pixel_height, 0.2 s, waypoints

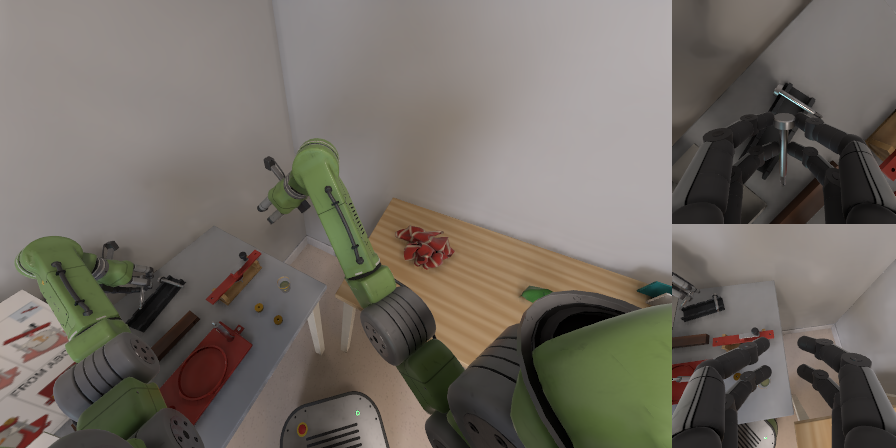R -160 418 443, -51 77 38, 59 -1 80, 29, tips 18 -23 146, 18 23 146, -18 23 147, -18 -23 146. L -598 637 335, 0 96 28, 97 -6 23, 18, tips 19 17 146, 18 -17 146, -18 -11 145, -18 11 145. Base. Camera 742, 0 74 68, 100 0 0

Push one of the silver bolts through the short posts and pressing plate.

R273207326500500501501t500500500i500500500m500500500r500499501 L141279120501536513485t500489496i500517494m500509496r500491497 B500500500
